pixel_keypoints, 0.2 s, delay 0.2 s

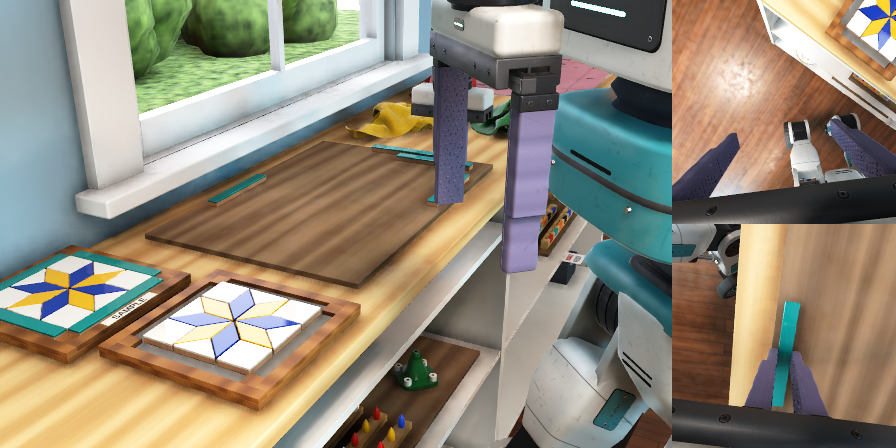R 197 -73 1332, 3 92 39, -87 -17 46, 19. L 114 -4 605, 2 92 39, -22 -37 90, 128. Base. Camera 485, -2 -92 -39

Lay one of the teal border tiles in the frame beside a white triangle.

R609320485616424487598420485 L650264500 B500500500
